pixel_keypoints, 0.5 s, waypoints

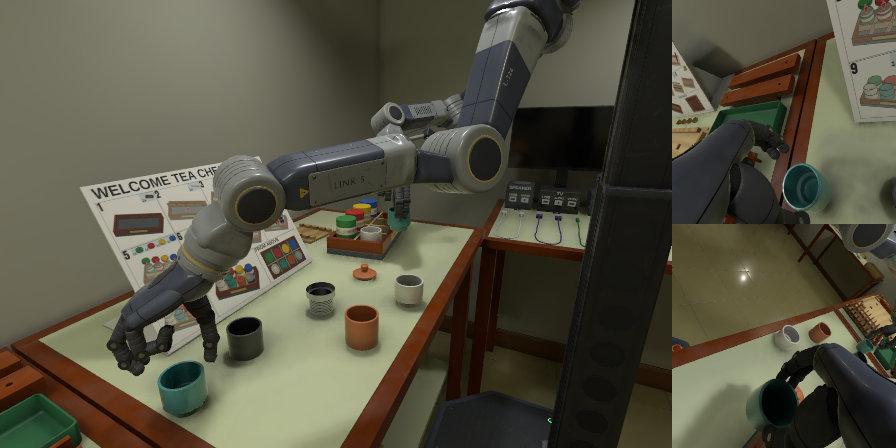R 153 -36 870, 3 95 30, -1 30 -95, 48, tips 15 15 124, 24 79 126, 6 78 125, -10 41 57, -22 42 51. L -203 167 450, 3 95 30, 99 -7 12, 69, tips 15 -5 124, 23 -88 126, 6 -89 126, -10 -40 66, -21 -39 60. Base. Camera 368, -3 -95 -30

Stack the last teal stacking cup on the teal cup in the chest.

R542398604538461588546468612t502523496i499487498m500489497r500500500l501500500 L323565499374689499304700500t500500500i500500500m500500500r500500500l500500500 B500500500
